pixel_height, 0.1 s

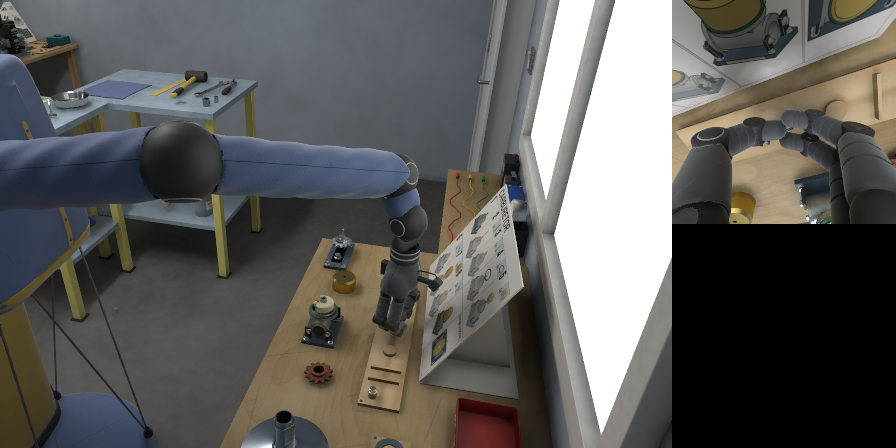R 155 783 929, 1 100 0, -57 1 -82, 0, tips 0 -9 158, 15 6 159, -15 5 160. Base. Camera 810, 1 50 87, 100 -2 0

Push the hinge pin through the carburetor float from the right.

R397325028500483500500t500502499i500500500m500499500 B500500500
